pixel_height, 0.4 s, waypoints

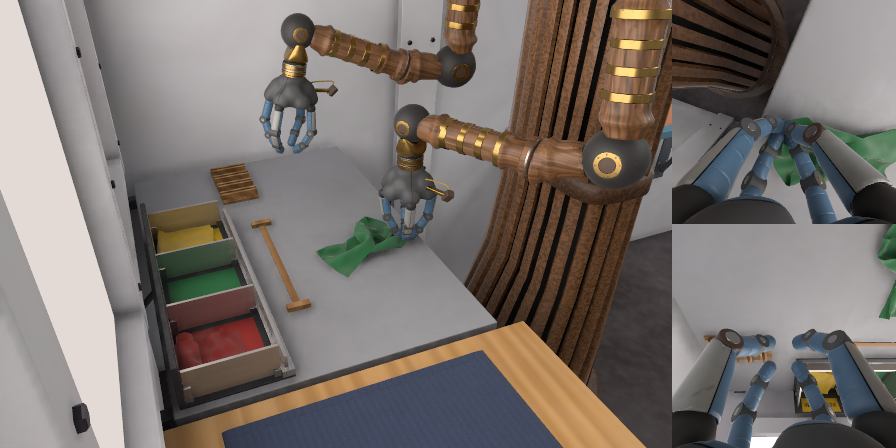R -142 626 1362, -16 98 -7, -40 -13 -91, 40, tips 0 -30 179, 30 0 179, 0 30 179, -30 -1 178. L 154 773 1161, -1 100 0, 1 0 -100, 1, tips 0 8 180, 13 1 180, 1 -13 181, -12 1 181. Base. Camera 794, -1 54 84, 100 2 0

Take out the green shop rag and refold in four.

R285142169500500500501i501499500m500500500r500500500 L405223043500500500499t500484490i479499487m499525485r525499485 B500500500
